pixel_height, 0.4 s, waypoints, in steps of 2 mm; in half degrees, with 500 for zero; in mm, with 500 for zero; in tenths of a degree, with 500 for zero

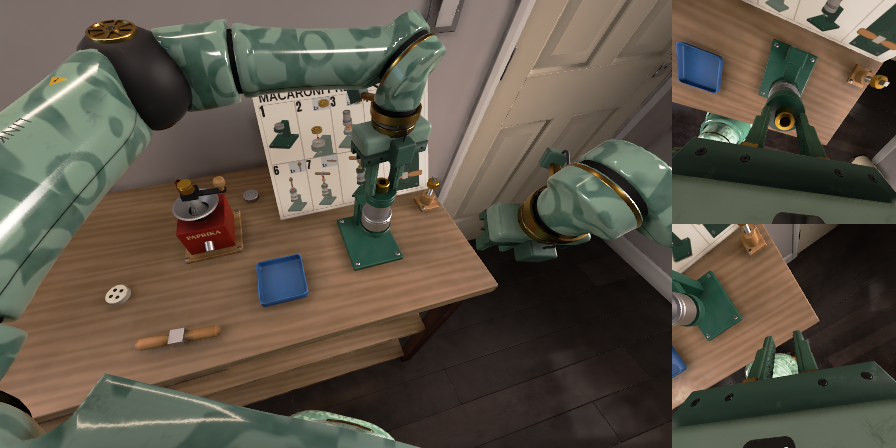R 264 376 256, 4 94 35, 100 -1 -7, 26. L 83 340 362, 0 100 1, 93 -1 38, 35. Base. Camera 1384, 0 78 62, 100 0 0

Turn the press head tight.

R492242504 L381183522499397499500 B500500500
